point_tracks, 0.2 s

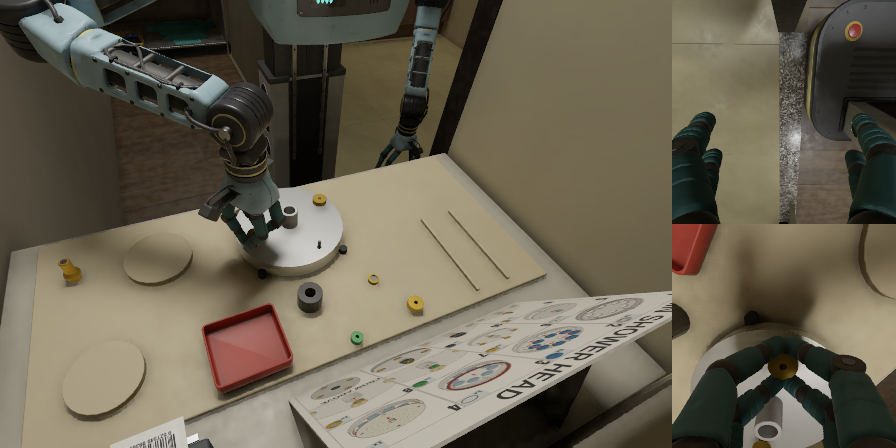R -138 15 640, -8 68 73, -85 -42 31, 0, tips 19 -5 131, 19 7 131, -19 5 130, -19 -7 130. L 210 -199 1282, -8 68 73, -91 25 -33, 112, tips 19 66 131, 19 -66 131, -19 -66 131, -19 66 131. Base. Camera 1358, 8 -68 -73
0: (247.0, 177.1, 0.553)
1: (258.2, 234.4, 0.637)
2: (248.9, 229.3, 0.643)
3: (0.019, -0.005, 0.131)
4: (0.019, 0.007, 0.131)
5: (-0.019, 0.005, 0.130)
6: (-0.019, -0.007, 0.130)
10: (404.6, 134.3, 1.194)
11: (380.1, 168.3, 1.260)
12: (413.3, 160.6, 1.304)
13: (0.019, 0.066, 0.131)
14: (0.019, -0.066, 0.131)
15: (-0.019, -0.066, 0.131)
16: (-0.019, 0.066, 0.131)
base: (0.000, 0.000, 0.000)

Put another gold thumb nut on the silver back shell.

0: (248.1, 181.6, 0.560)
1: (259.0, 237.8, 0.643)
2: (249.7, 232.6, 0.650)
3: (0.019, 0.001, 0.129)
4: (0.019, -0.004, 0.127)
5: (-0.019, -0.001, 0.127)
6: (-0.019, 0.000, 0.128)
